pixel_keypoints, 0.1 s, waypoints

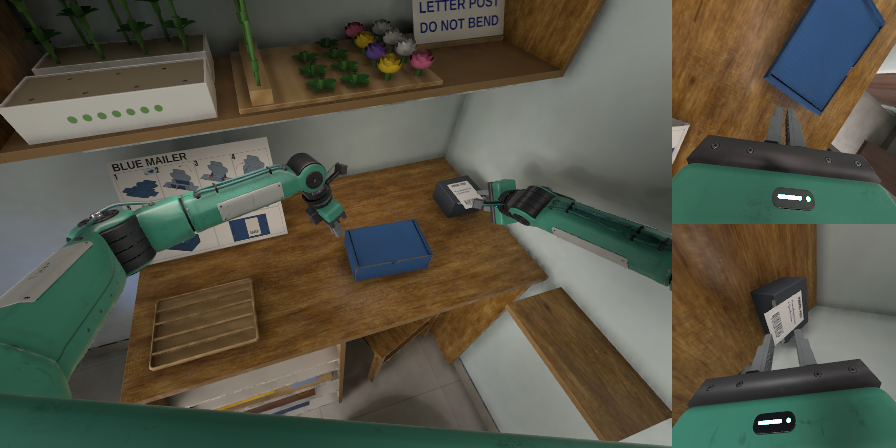R 430 -72 865, -5 -16 99, -18 -97 -16, 31. L 2 17 796, 33 62 71, 58 46 -67, 6. Base. Camera 744, 0 -65 -76

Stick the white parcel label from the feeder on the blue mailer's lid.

R667471522644477519642453519 L486467486501516493498510487 B500500500
